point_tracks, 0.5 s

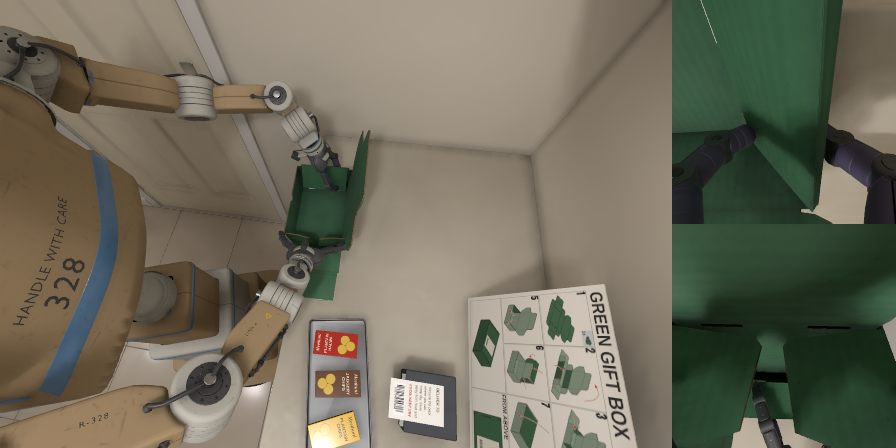R -62 37 868, 15 -39 91, -99 -13 10, 126, tips 0 -96 131, 0 96 133. L 4 -138 927, 41 45 79, 17 -89 41, 39, tips 0 27 146, 0 -29 147. Base. Camera 1670, -4 -41 -91
0: (303.1, 256.7, 0.760)
1: (338.5, 239.6, 0.861)
2: (288.7, 232.5, 0.876)
3: (0.000, -0.096, 0.131)
4: (0.000, 0.096, 0.133)
10: (318.3, 153.2, 0.831)
11: (337.8, 170.0, 0.939)
12: (334.5, 186.1, 0.914)
13: (0.000, 0.027, 0.146)
14: (0.000, -0.029, 0.147)
base: (0.000, 0.000, 0.000)

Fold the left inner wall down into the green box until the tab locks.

0: (303.9, 255.4, 0.760)
1: (338.9, 238.2, 0.862)
2: (289.1, 231.5, 0.877)
3: (0.000, -0.086, 0.137)
4: (0.000, 0.079, 0.142)
10: (318.2, 153.9, 0.831)
11: (337.8, 170.1, 0.939)
12: (334.3, 186.8, 0.914)
13: (0.000, 0.028, 0.147)
